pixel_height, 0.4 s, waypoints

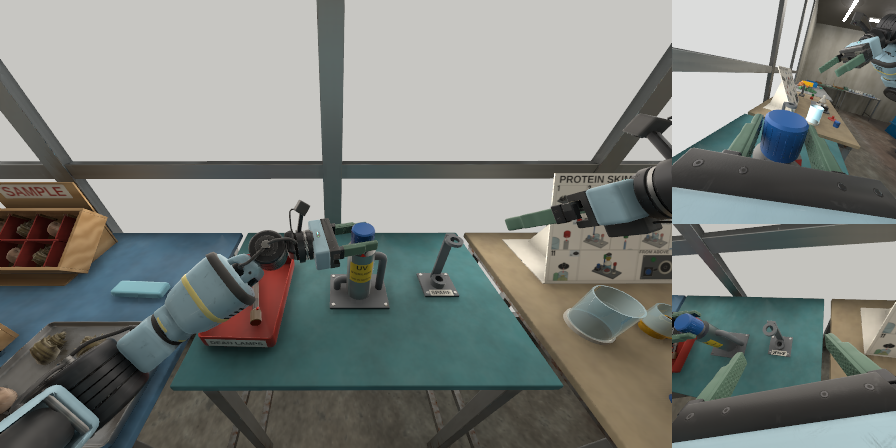R 352 216 319, -22 72 66, 95 0 32, 110. L 67 311 385, 97 -1 23, 23 0 -97, 57. Base. Head 2 36. Camera 504, 0 59 81, 100 0 0

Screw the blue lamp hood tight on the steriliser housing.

R540216289 L367213248464495536517
